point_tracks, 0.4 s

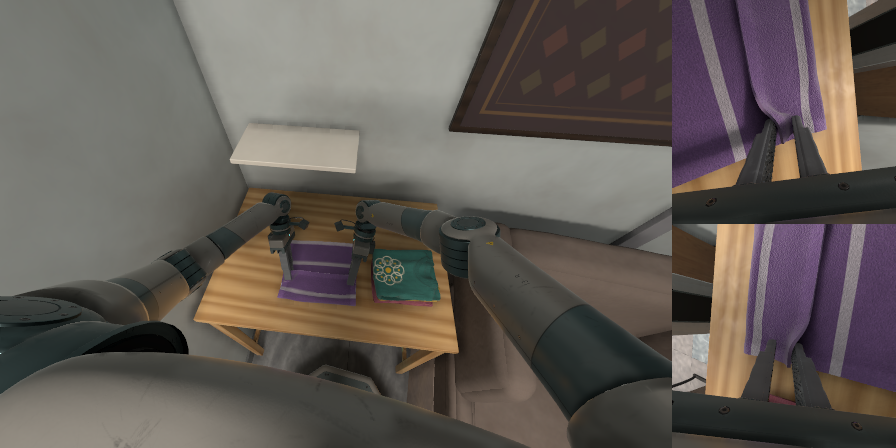R 53 191 894, -20 88 42, 10 -41 91, 22. L -165 175 906, 8 91 40, -11 40 -91, 22. Base. Head 14 54. Camera 870, 0 -58 -81
0: (358.2, 248.8, 0.844)
1: (349.8, 281.5, 0.875)
2: (350.4, 274.2, 0.913)
10: (282.8, 242.6, 0.859)
11: (286.5, 276.2, 0.887)
12: (289.8, 269.2, 0.926)
base: (0.000, 0.000, 0.000)
head: (0.249, 0.948)

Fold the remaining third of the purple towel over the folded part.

0: (358.6, 243.3, 0.848)
1: (350.2, 275.4, 0.884)
2: (350.8, 268.2, 0.922)
10: (282.9, 237.6, 0.863)
11: (286.9, 270.6, 0.896)
12: (290.1, 263.6, 0.934)
head: (0.251, 0.948)
